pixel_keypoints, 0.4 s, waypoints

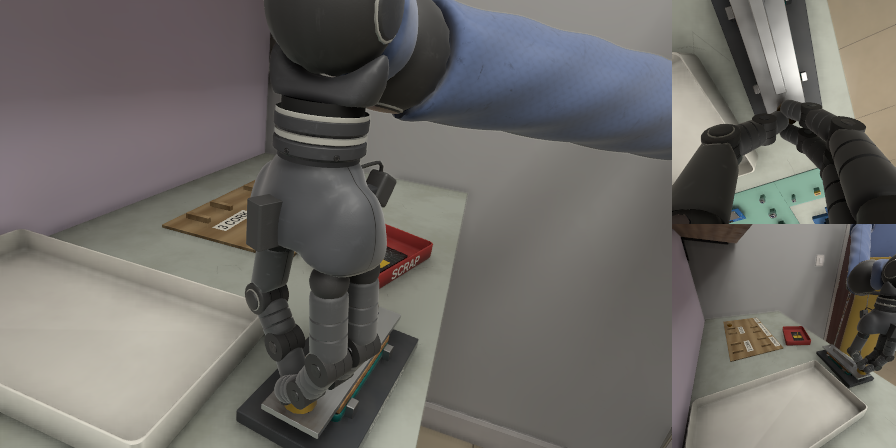R -30 116 341, -11 92 39, 69 35 -63, 0, tips 0 -6 175, 15 5 177, -15 6 177. Base. Camera 318, 11 -92 -39

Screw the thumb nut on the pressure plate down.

R479527519467711523465736507t500510496i500491497m500492497 B499500500
